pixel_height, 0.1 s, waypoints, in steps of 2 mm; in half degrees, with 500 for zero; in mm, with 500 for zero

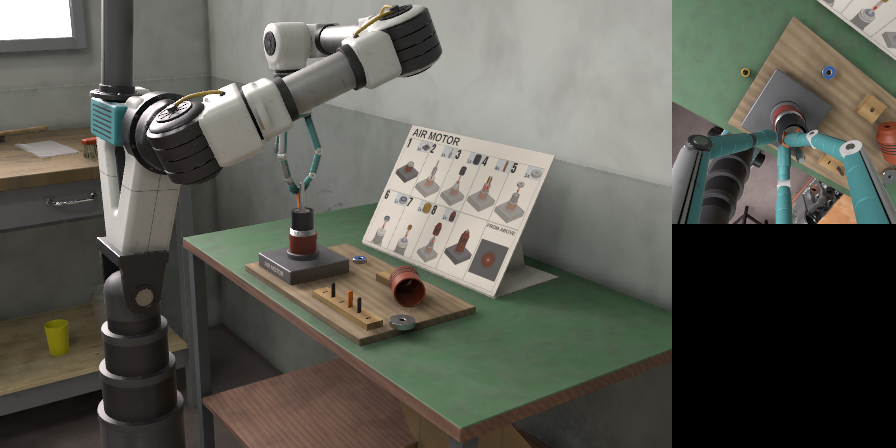R -82 416 1604, 6 99 -8, 58 -10 -80, 8, tips 0 -17 199, 6 4 200, -6 4 200. Camera 1424, 0 30 96, 100 0 0

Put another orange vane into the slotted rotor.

R296187503500502500492t500500500i493500498m507499498
